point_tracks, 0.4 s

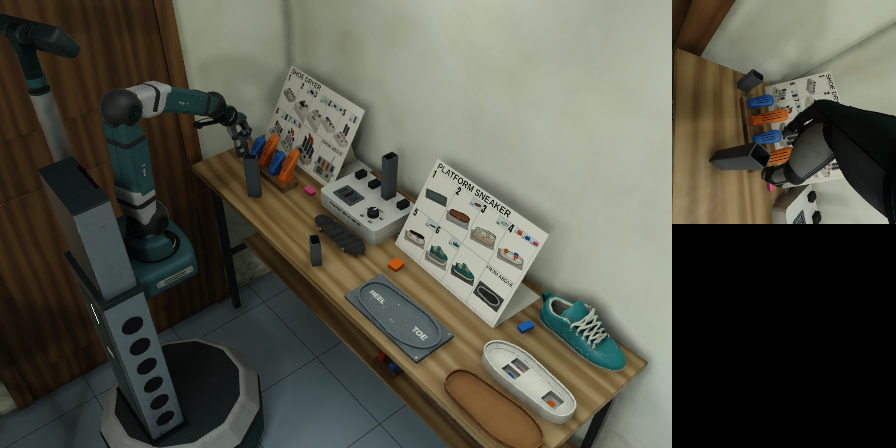R -294 -263 2079, 27 76 59, 20 -65 74, 38, tips 15 10 124, 15 83 125, 6 44 74. Base. Camera 1370, -2 -76 -66
0: (230.7, 109.9, 2.008)
1: (241.6, 146.9, 2.057)
2: (247.0, 137.0, 2.100)
3: (0.015, 0.010, 0.124)
4: (0.015, 0.083, 0.125)
5: (0.006, 0.044, 0.074)
base: (0.000, 0.000, 0.000)

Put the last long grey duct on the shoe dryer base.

0: (232.6, 117.8, 2.026)
1: (244.1, 153.5, 2.078)
2: (248.6, 144.8, 2.116)
3: (0.015, 0.015, 0.124)
4: (0.015, 0.078, 0.125)
